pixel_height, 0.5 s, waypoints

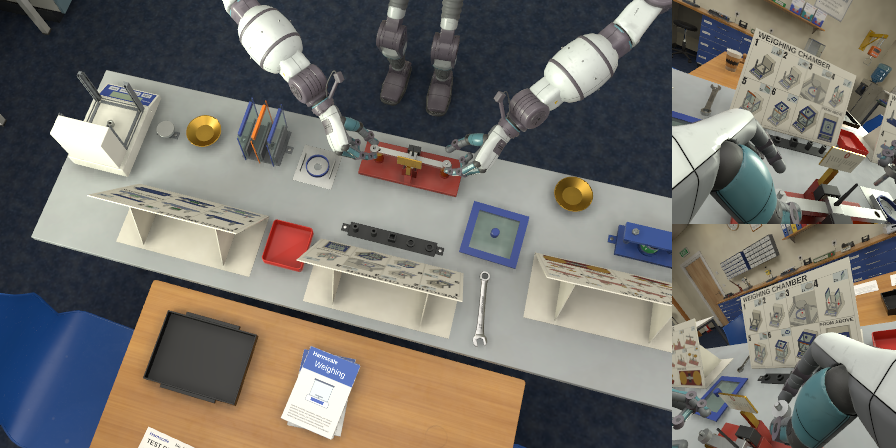R -4 1770 873, 79 59 -12, -17 1 -99, 8, tips 21 37 153, 24 76 155, 9 55 78. L 219 1809 853, -81 58 10, 11 -3 99, 26, tips 21 -26 153, 22 -90 154, 9 -54 93. Base. Camera 1933, -6 94 34, 100 6 0

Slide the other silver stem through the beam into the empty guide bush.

R375139145501482499492t502510498i501490497m500500500 L450159124500500501501t500500500i500500500m500500500 B500500500
